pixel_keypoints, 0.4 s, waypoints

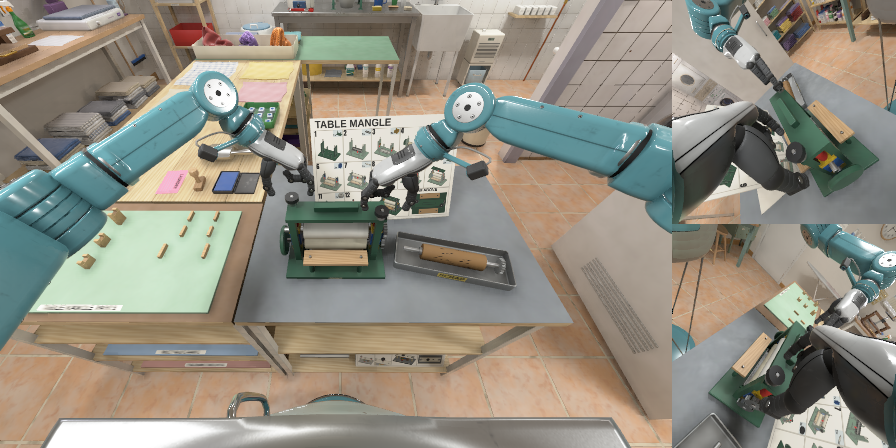R 105 -38 521, 1 65 76, -100 0 0, 47, tips 15 5 124, 15 90 124, 6 43 74. L -101 -73 552, 0 65 76, -100 0 0, 48, tips 15 -4 124, 15 -90 124, 6 -44 75. Base. Head 0 50. Camera 594, 0 -64 -77

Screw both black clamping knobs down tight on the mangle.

R555399510559471508531471508t499500500i500500500m500500500 L446379502438451501471451501t500500500i501500500m500500500 B500500500 E500500
